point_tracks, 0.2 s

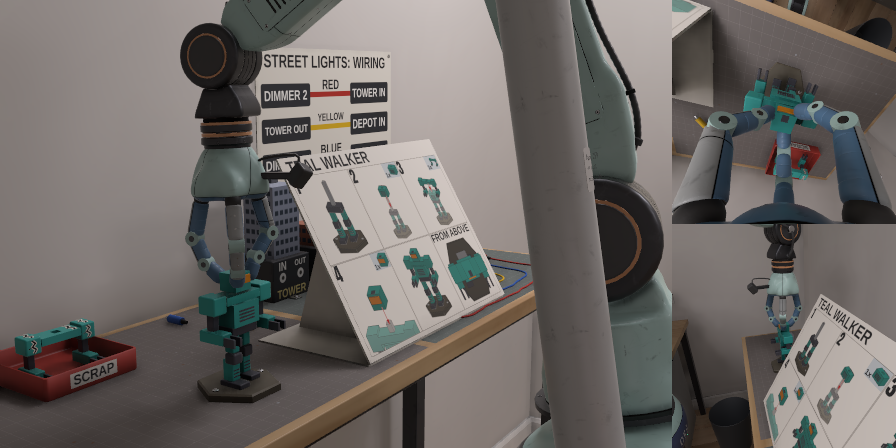R -120 57 967, 4 99 15, -76 13 -64, 25, tips 0 -19 145, 19 11 146, -18 10 145. Base. Camera 370, -1 -98 -17
0: (228.2, 170.5, 0.949)
1: (250.0, 268.1, 0.981)
2: (218.3, 274.4, 0.952)
3: (0.000, -0.019, 0.145)
4: (0.019, 0.011, 0.146)
5: (-0.018, 0.010, 0.145)
base: (0.000, 0.000, 0.000)

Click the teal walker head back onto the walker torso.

0: (228.4, 174.8, 0.950)
1: (245.0, 273.1, 0.978)
2: (223.8, 277.4, 0.958)
3: (0.000, -0.004, 0.138)
4: (0.000, -0.001, 0.134)
5: (-0.001, 0.000, 0.136)
